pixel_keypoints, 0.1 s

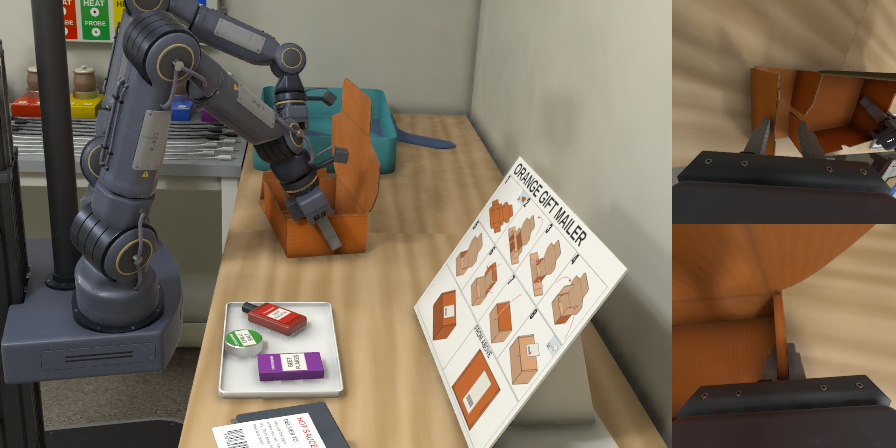R -6 31 1680, 43 79 44, 25 36 -90, 9. L -85 -120 1904, 7 100 -3, 24 -5 -97, 40. Base. Camera 677, 3 -93 -37

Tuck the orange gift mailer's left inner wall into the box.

R468445500495520498497526503 L454340508459424517455425507 B500500500
